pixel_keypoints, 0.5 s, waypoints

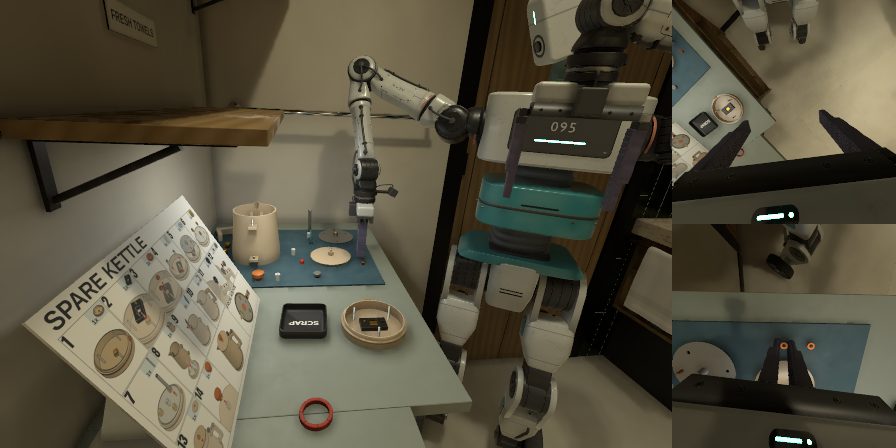R 77 87 1019, -5 94 35, -1 35 -94, 13. L 353 -45 520, -5 94 35, 91 18 -36, 128. Base. Camera 1261, 5 -94 -35

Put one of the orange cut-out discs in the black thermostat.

R527475479524528474525532485 B500500500
